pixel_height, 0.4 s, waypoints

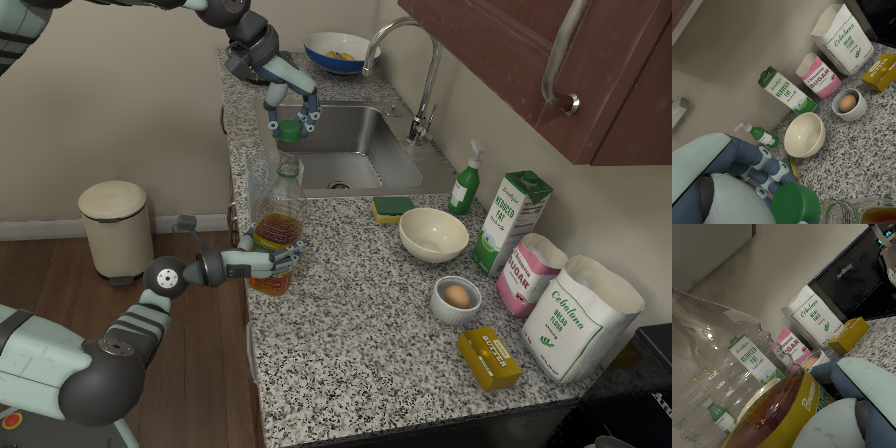R -26 549 640, 47 -7 88, 88 3 -47, 75, tips 12 -4 104, 17 90 104, 2 79 106, -10 82 104. L -22 340 633, 0 100 0, -93 -1 -37, 29, tips 13 -19 104, 17 -60 105, 3 -61 105, -10 -55 102. Camera 680, 8 62 78, 99 -13 0

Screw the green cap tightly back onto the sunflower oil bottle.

R279234128500500499485t506538498i500479504m501487498r500500500 L289131337500500500485t502479494i499514496m501508498r500500500
